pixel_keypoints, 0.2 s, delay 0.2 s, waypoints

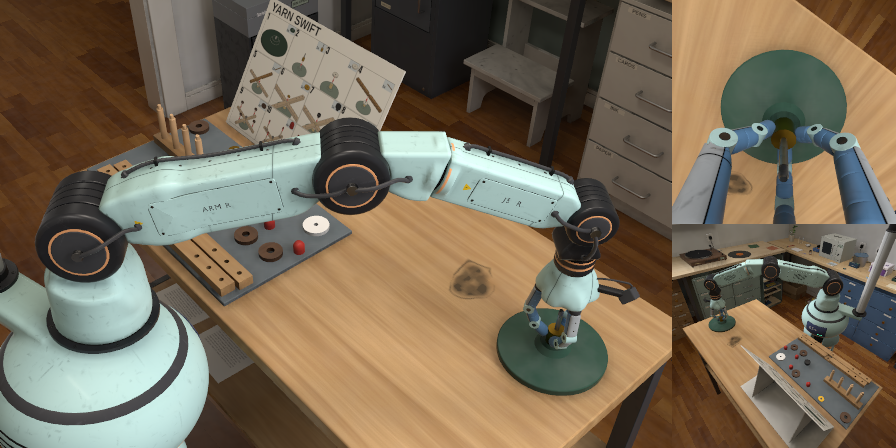R 355 173 1303, 0 75 66, -78 41 -48, 22, tips 0 -20 147, 12 15 145, -15 9 146. Base. Camera 1039, -1 -76 -65

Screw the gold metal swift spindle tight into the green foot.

R731578500723651497711663503t501517492i485491492m510480491 B500500500
